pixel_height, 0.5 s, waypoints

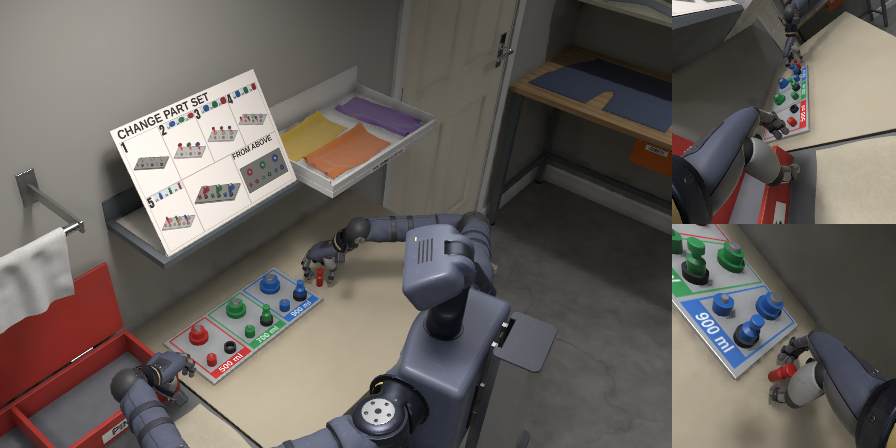R 11 1398 1532, 0 100 0, -94 0 34, 42, tips 15 18 125, 24 75 126, 6 75 126, -10 41 66, -22 39 60. L -302 1314 1057, 9 97 24, -33 26 -91, 50, tips 15 -14 124, 23 -79 125, 6 -80 125, -10 -40 66, -21 -39 59. Base. Camera 1431, 3 62 79, 100 -4 0

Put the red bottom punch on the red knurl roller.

R319276034500500500486t500507500i500491500m500493500r500500500l500500500 L180384117500500500501t500500500i500500500r500500499l500500500 B500500500
